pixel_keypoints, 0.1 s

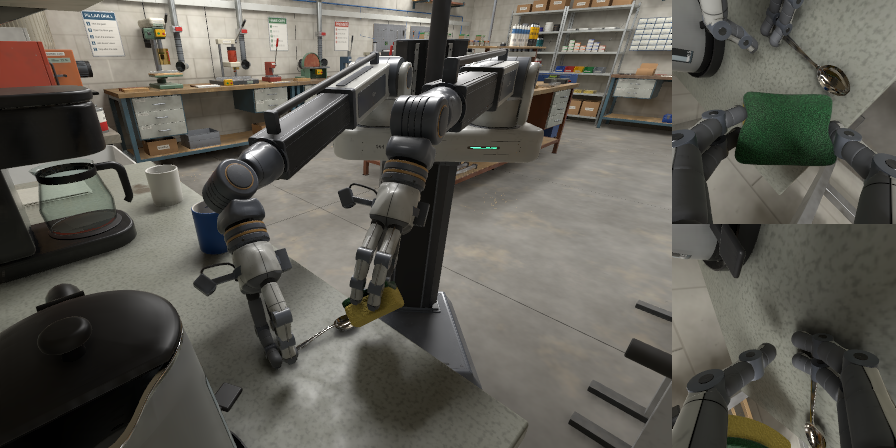R -67 166 457, 36 90 -24, -33 37 87, 14, tips 0 -16 145, 12 15 147, -12 15 147. L 50 92 469, -27 96 -6, 30 14 94, 73, tips 0 47 145, 12 -42 147, -12 -44 147. Camera 377, 0 -90 -44

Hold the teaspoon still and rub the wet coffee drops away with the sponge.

R421566505452692497446694512t500500500i500501500m500515503 L559473500541599486530603516t500496500i500503500m500505500
